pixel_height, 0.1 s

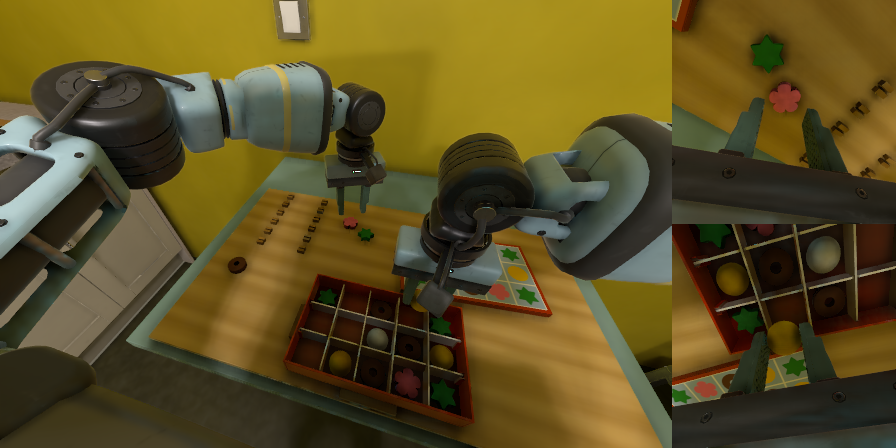R 131 331 184, 0 100 0, -96 0 28, 31. L 36 344 414, 0 100 -1, -99 0 -14, 39. Base. Head 15 44. Camera 410, 0 69 72, 100 0 0

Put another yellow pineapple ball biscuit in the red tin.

R417303074499499500499 L351207065500500500500 B500500500
